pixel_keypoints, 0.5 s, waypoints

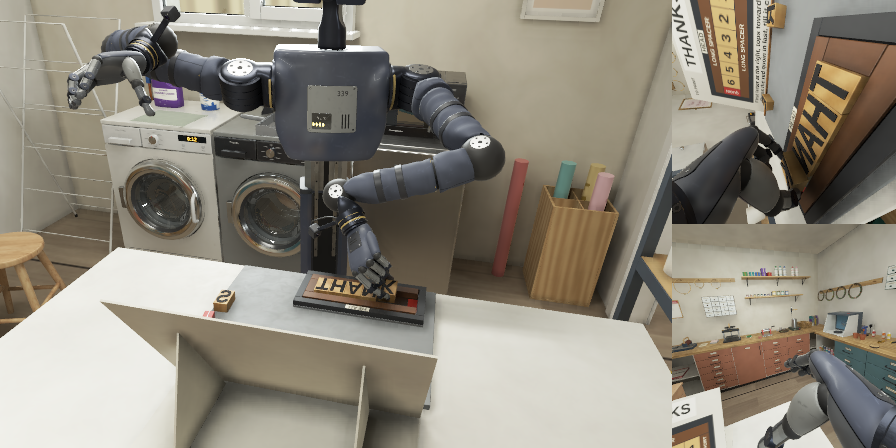R -388 -213 836, 24 91 -35, -75 -6 -66, 96, tips 15 -12 123, 21 106 124, 4 106 125, -13 107 122, -28 104 102. L 107 133 1014, 69 68 25, 22 -52 82, 29, tips 15 -16 124, 14 -76 125, 6 -45 62, -10 -42 56, -22 -42 51. Base. Camera 627, 3 -89 -45

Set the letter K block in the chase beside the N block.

R275240500 L511538498549588491547603502t500478496i503520495m500500500r500500500l501500500 B500500500
